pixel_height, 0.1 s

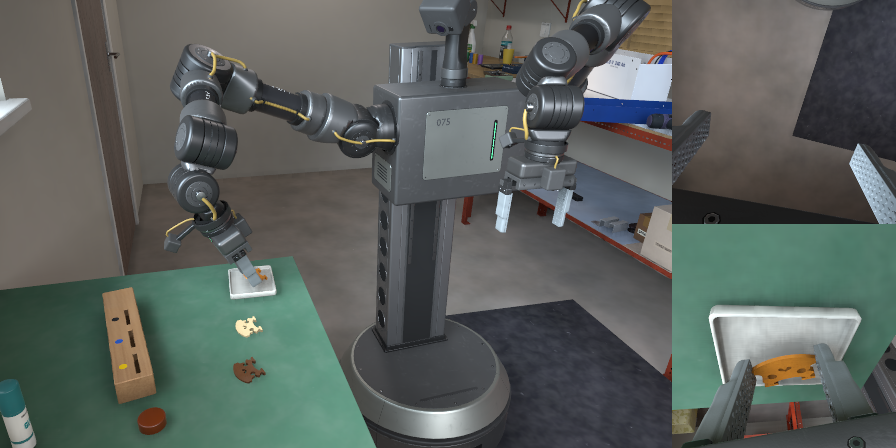R -158 491 849, 36 91 21, -51 0 86, 47. L 363 376 852, -1 100 0, 96 1 27, 110. Camera 518, 1 41 91, 100 -2 0

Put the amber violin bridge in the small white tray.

R248274022500500499515 L530221142500500500500
